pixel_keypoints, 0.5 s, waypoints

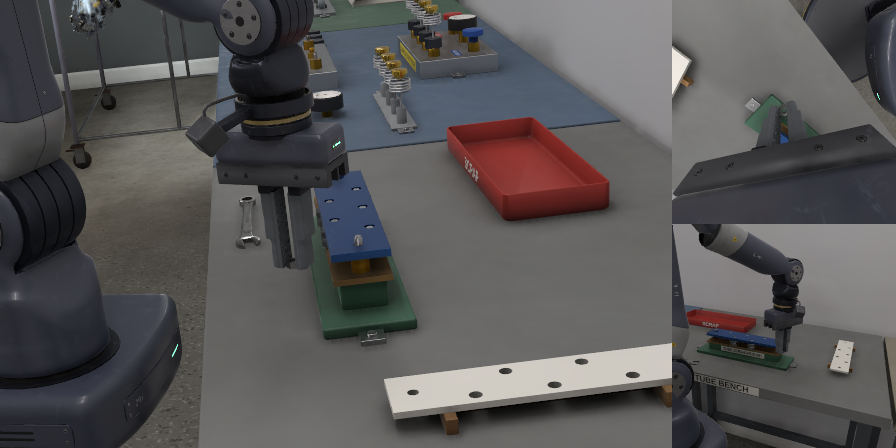R -40 27 1030, 10 94 34, -91 -5 42, 12. Base. Camera 454, -9 -94 -34

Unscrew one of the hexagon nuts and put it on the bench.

R430470511447656508443644512 B500500500
